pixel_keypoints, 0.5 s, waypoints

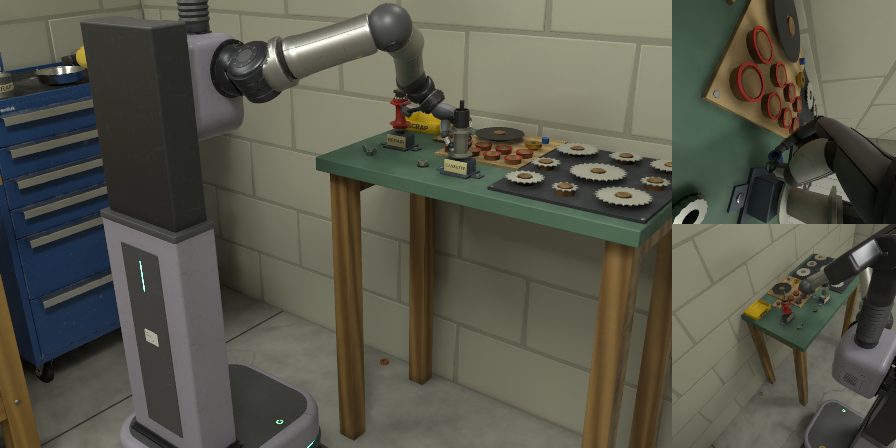R 289 -172 1687, 12 98 -13, 98 -10 16, 5, tips 13 27 104, 13 51 105, 5 37 55, -8 34 49. Base. Camera 1390, -3 -92 -38

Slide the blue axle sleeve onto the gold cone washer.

R613303497616379500623377499t501511497i502490496m500501498r500502498 B500500500
